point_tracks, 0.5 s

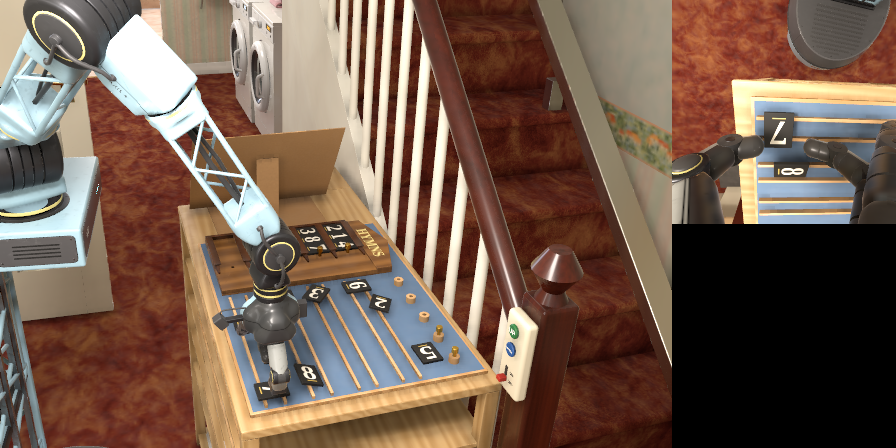R -121 274 1373, -4 87 49, -29 -48 82, 47, tips 0 -36 158, 30 123 159, 0 34 160, -30 125 157. Camera 936, 3 -89 -46
0: (269.8, 319.1, 1.314)
1: (273.8, 383.2, 1.345)
2: (265.7, 359.6, 1.401)
3: (0.000, -0.036, 0.158)
4: (0.030, 0.123, 0.159)
5: (0.000, 0.034, 0.160)
6: (-0.030, 0.125, 0.157)

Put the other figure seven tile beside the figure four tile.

0: (270.2, 323.4, 1.313)
1: (274.4, 387.8, 1.343)
2: (266.3, 364.3, 1.399)
3: (0.000, -0.037, 0.158)
4: (0.030, 0.125, 0.156)
5: (0.000, 0.034, 0.161)
6: (-0.030, 0.124, 0.158)
